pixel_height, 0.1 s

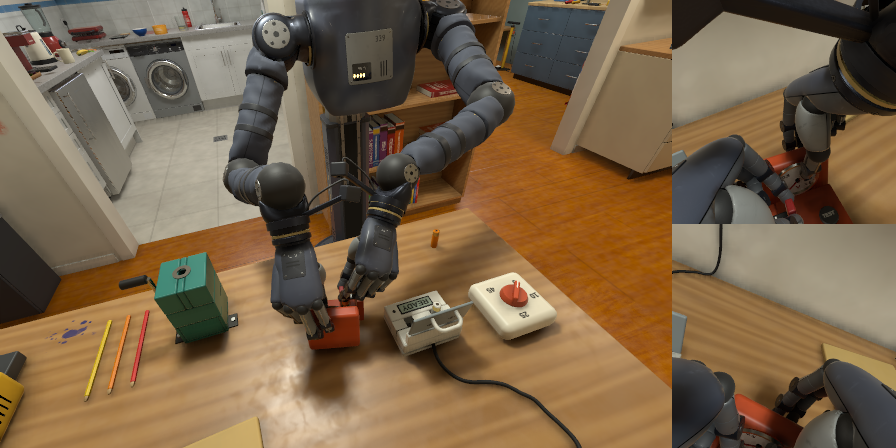R -48 431 287, 17 98 0, 3 0 -100, 16, tips 15 30 124, 23 61 125, 6 62 125, -10 43 56, -22 42 51. L -15 428 341, -50 86 -10, -5 8 100, 3, tips 15 -33 125, 16 -58 126, 6 -44 74, -10 -40 66, -22 -39 59. Camera 513, -4 63 77, 100 7 0

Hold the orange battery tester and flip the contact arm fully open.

R323318081500500500485t503525490i498485494m500489495r500500500l500500500 L343289086500500500498t502483494i503514494m500500497r500500498l501499498
